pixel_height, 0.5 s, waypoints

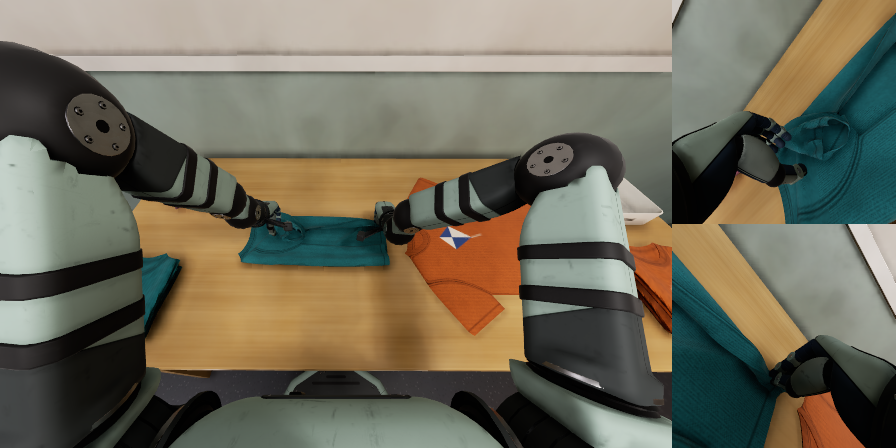R 133 558 447, 0 96 28, 0 -28 96, 0, tips 11 35 103, 18 38 104, 3 41 106, -11 38 102. L -174 513 391, 0 100 1, 0 1 -100, 36, tips 12 -15 104, 18 -63 105, 3 -64 105, -10 -64 102. Base. Head 0 52. Camera 584, 0 79 61, 100 0 0

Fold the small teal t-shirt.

R377220026t510538472i496476484m502485491r500500500 L281233042500500500501t499500501i500500500m500500500r500501500 B500500500 E498500
